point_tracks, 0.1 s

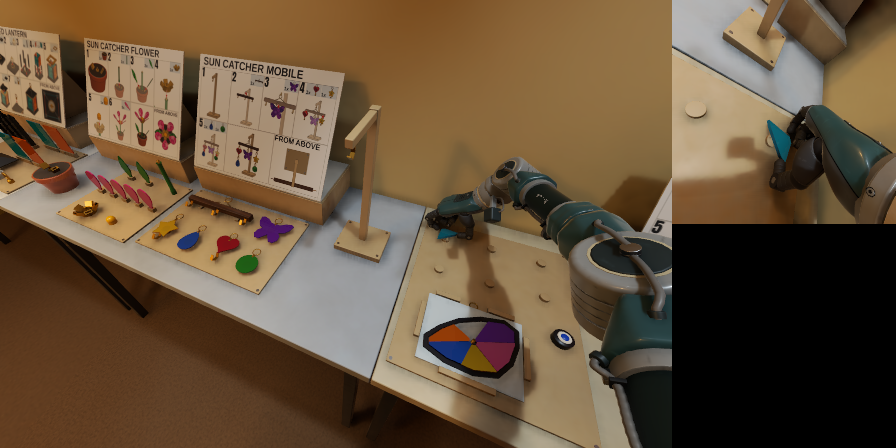R 295 27 740, 10 73 68, -82 -32 47, 28, tips 16 17 107, 16 76 107, 7 44 74, -10 41 66, -22 40 60. Base. Camera 538, 0 -71 -70
0: (455.0, 197.5, 0.659)
1: (455.7, 236.4, 0.729)
2: (437.4, 230.3, 0.752)
3: (0.016, 0.017, 0.107)
4: (0.016, 0.076, 0.107)
5: (0.007, 0.044, 0.074)
6: (-0.010, 0.041, 0.066)
7: (-0.022, 0.040, 0.060)
base: (0.000, 0.000, 0.000)

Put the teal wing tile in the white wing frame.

0: (454.9, 198.3, 0.661)
1: (455.7, 237.1, 0.730)
2: (437.4, 231.0, 0.753)
3: (0.016, 0.018, 0.107)
4: (0.016, 0.075, 0.108)
6: (-0.010, 0.041, 0.065)
7: (-0.022, 0.040, 0.059)
